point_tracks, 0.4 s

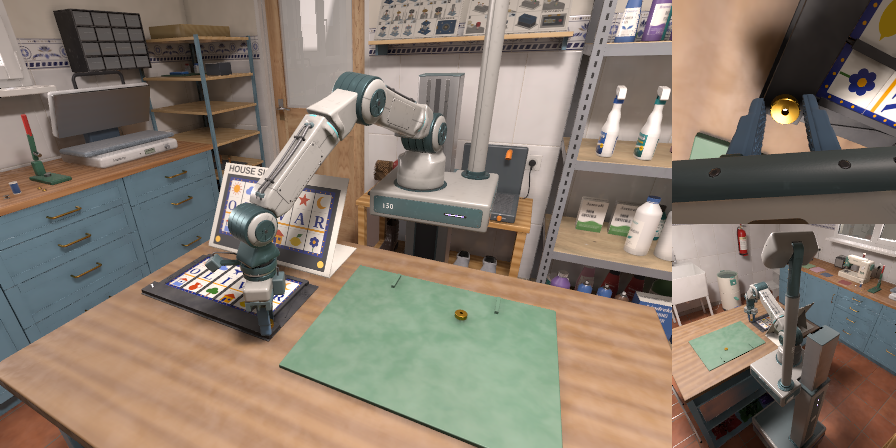R -142 203 754, 3 90 43, -4 -43 90, 33. Base. Camera 531, -3 -90 -43
0: (259.1, 272.3, 0.703)
1: (264.5, 330.1, 0.731)
2: (267.8, 313.0, 0.778)
base: (0.000, 0.000, 0.000)

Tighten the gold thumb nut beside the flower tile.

0: (258.9, 272.1, 0.703)
1: (276.0, 325.3, 0.742)
2: (256.5, 317.0, 0.767)
